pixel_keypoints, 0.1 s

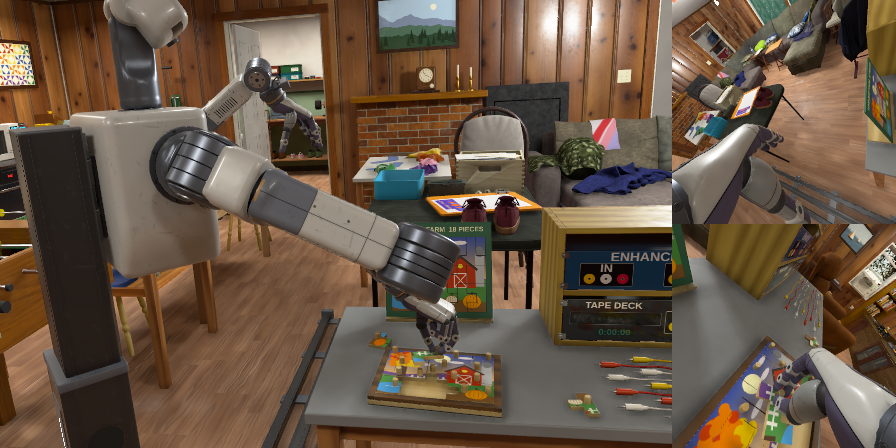R 210 254 1147, 7 97 24, 98 -2 -20, 3, tips 15 37 124, 24 55 126, 6 55 125, -10 42 58, -22 41 53. L -97 -215 1522, 6 97 25, -82 19 -55, 96, tips 15 12 123, 21 -106 124, 4 -106 125, -13 -107 122, -28 -104 102. Base. Camera 611, -6 -97 -25

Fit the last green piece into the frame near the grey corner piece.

R594609474592691475600693474t500506498i499496499m500497499r500500500l500500500 L461316500 B500500500
